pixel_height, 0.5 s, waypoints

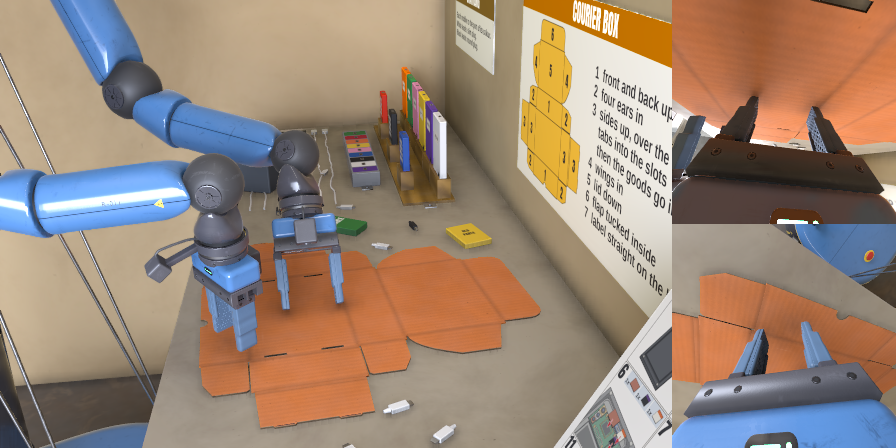R -172 527 870, -1 100 9, -64 -8 76, 48. L -69 537 963, 7 84 -54, 99 0 13, 69. Base. Camera 557, -2 40 92, 100 6 0

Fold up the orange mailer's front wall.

R217324027492427491510 L308307005501500501501 B500500500
